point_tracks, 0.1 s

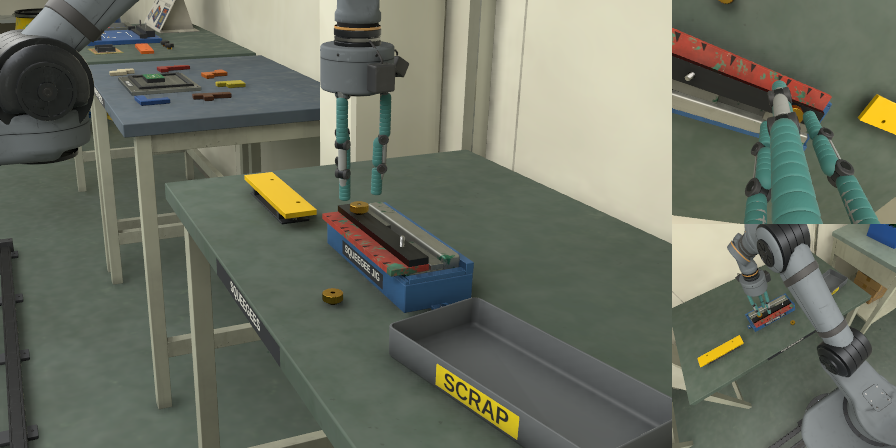R 28 -56 1151, -1 94 34, -100 -1 0, 44. Base. Camera 467, 0 -94 -35
0: (355.6, 100.6, 1.110)
1: (376.9, 183.8, 1.151)
2: (331.9, 183.6, 1.151)
base: (0.000, 0.000, 0.000)

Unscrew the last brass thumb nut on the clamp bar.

0: (358.3, 108.6, 1.142)
1: (378.5, 191.5, 1.172)
2: (337.1, 186.8, 1.194)
